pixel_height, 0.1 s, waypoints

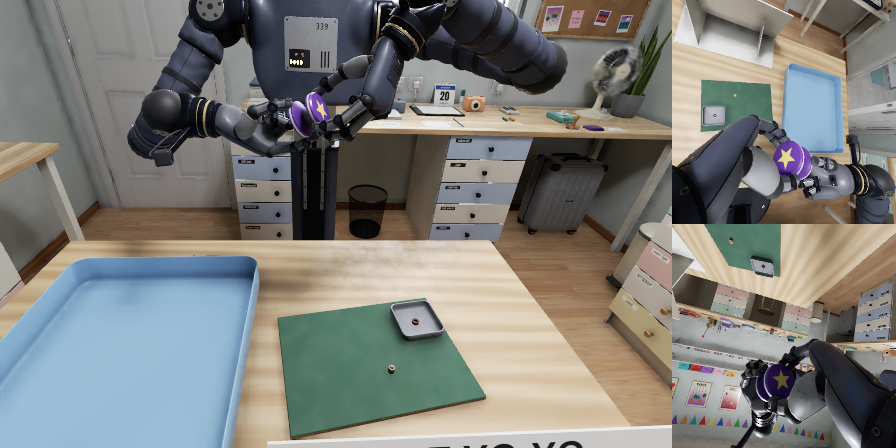R -55 151 554, 83 -49 -26, 55 78 29, 48, tips 16 18 123, 23 82 128, 7 80 124, -10 43 56, -22 42 51. L -17 133 543, -83 50 26, -16 -65 74, 47, tips 15 -16 124, 24 -78 126, 7 -77 125, -10 -43 56, -22 -42 50. Base. Camera 504, 2 52 85, 100 -4 0

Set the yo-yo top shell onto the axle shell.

R296118353560464480485t501533490i500496500m499474490r500500500l500500500 L321109371463523512485t504463489i498521495m500519495r500500500l500500500 B500500501
